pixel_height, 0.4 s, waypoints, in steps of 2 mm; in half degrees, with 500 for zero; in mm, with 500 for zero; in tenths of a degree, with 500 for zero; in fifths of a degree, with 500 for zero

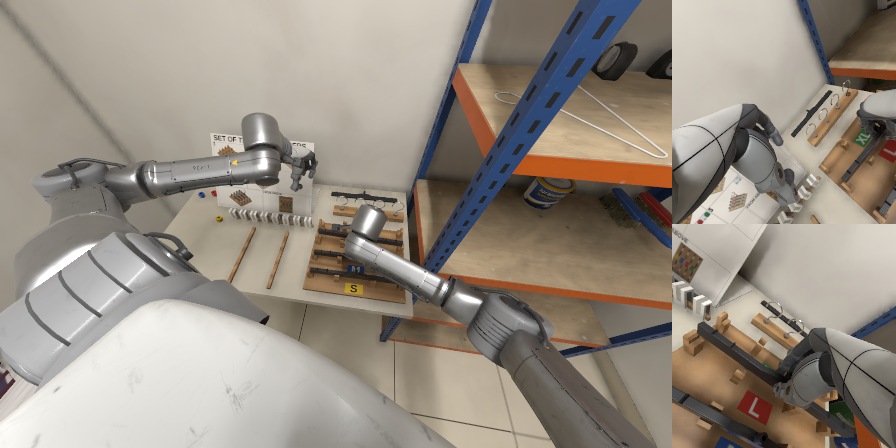R 83 652 475, 0 100 -1, 14 1 99, 5, tips 17 40 134, 24 62 135, 7 61 135, -11 60 131. L -93 470 543, 0 100 0, -48 0 -88, 25, tips 15 -22 122, 17 -79 123, 7 -47 80, -11 -44 71. Base. Head 33 51. Camera 1593, 0 78 63, 100 0 0

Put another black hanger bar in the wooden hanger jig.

R359235469501500500495t499516494i499491496m500497499r500496498 L305182562500500500501t500500500i500499500m500500500r500500500 B500500500
